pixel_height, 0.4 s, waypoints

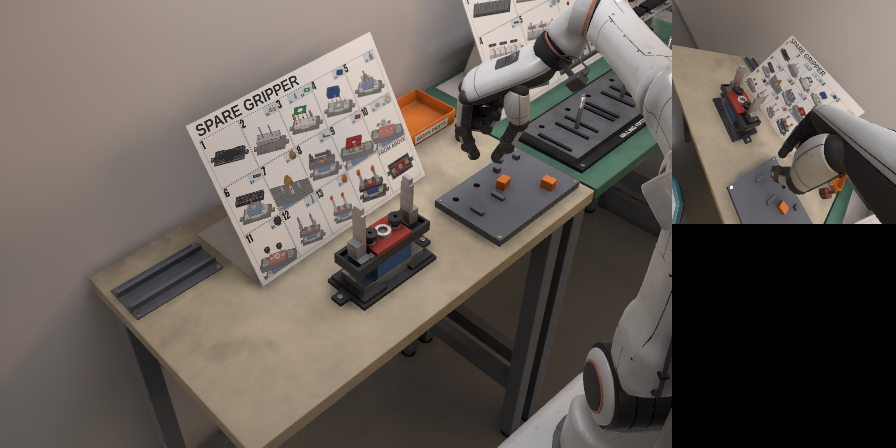R 225 774 1033, -1 100 -2, -96 0 28, 6, tips 22 47 177, 22 86 178, 9 62 105, -14 57 94, -30 55 84. Base. Camera 942, -3 67 74, 100 4 0

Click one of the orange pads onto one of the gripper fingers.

R506142127501539499499t500500500i500499500m500500500r500500500l500500499 B500500500
